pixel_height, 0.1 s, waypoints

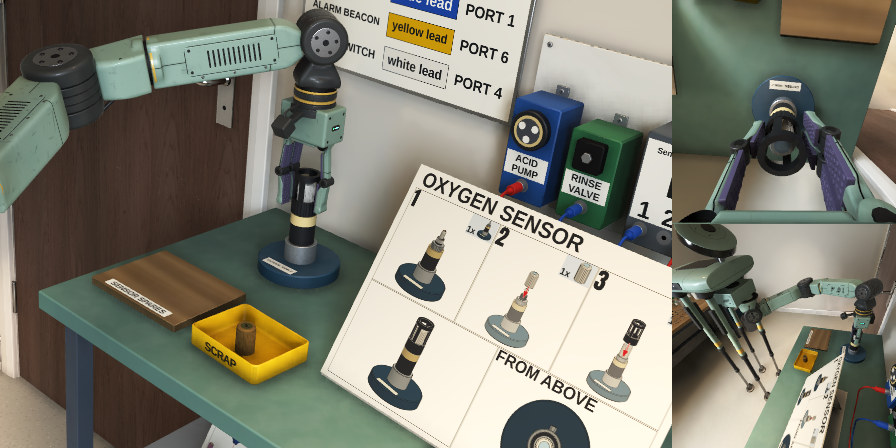R 12 560 1328, 0 100 0, -82 0 58, 48. Base. Camera 688, 4 41 91, 99 -11 0

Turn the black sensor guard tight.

R304195128500499500500 B500500500
